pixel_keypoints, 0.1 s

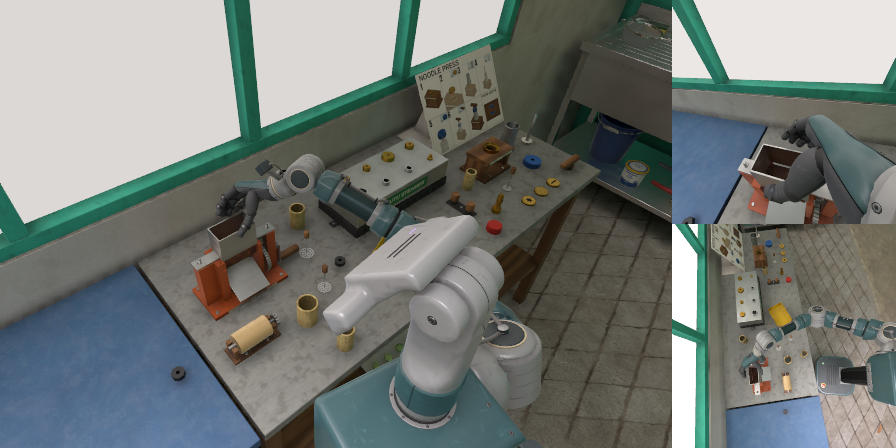R -245 -7 1106, -53 83 18, -65 -54 53, 74, tips 15 2 124, 21 89 125, 4 92 125, -12 93 122, -28 94 107. Base. Camera 1005, 3 -72 -69

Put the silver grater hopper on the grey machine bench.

R419436506405515508385485504t500505500i500497500m500498500r500496500l500497501 B500500500
